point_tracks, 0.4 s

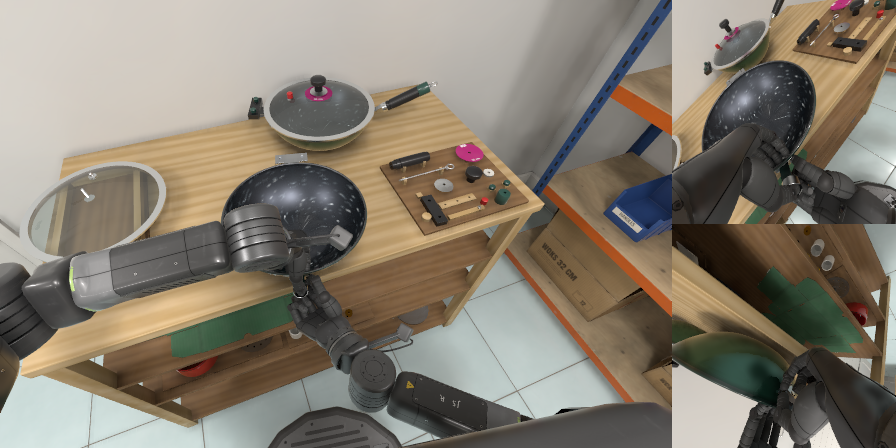R -57 97 636, -45 -88 14, -34 31 89, 0, tips 17 35 106, 20 53 108, 6 44 76, -10 41 68, -21 40 61. L -62 99 610, 10 76 64, 0 64 -77, 36, tips 15 -21 124, 21 -74 125, 4 -70 125, -12 -70 121, -28 -70 109. Base. Head -10 52. Camera 632, 0 -61 -79
0: (333.7, 331.4, 0.619)
1: (306.8, 272.6, 0.627)
2: (304.1, 274.5, 0.645)
3: (0.017, 0.035, 0.106)
4: (0.020, 0.053, 0.108)
5: (0.006, 0.044, 0.076)
6: (-0.010, 0.041, 0.068)
7: (-0.021, 0.040, 0.061)
10: (288.7, 227.5, 0.534)
11: (299.9, 288.8, 0.589)
12: (302.3, 265.5, 0.632)
13: (0.015, -0.021, 0.124)
14: (0.021, -0.074, 0.125)
15: (0.004, -0.070, 0.125)
16: (-0.012, -0.070, 0.121)
17: (-0.028, -0.070, 0.109)
base: (0.000, 0.000, 0.000)
head: (-0.174, 0.909)

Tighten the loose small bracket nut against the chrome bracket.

0: (333.1, 331.7, 0.619)
1: (306.3, 272.9, 0.626)
2: (303.2, 275.0, 0.645)
3: (0.017, 0.033, 0.105)
4: (0.019, 0.058, 0.108)
5: (0.006, 0.044, 0.075)
10: (288.9, 227.7, 0.534)
11: (300.6, 285.8, 0.594)
12: (302.4, 268.8, 0.626)
13: (0.015, -0.028, 0.123)
14: (0.021, -0.071, 0.125)
15: (0.004, -0.064, 0.123)
16: (-0.013, -0.068, 0.122)
17: (-0.027, -0.070, 0.109)
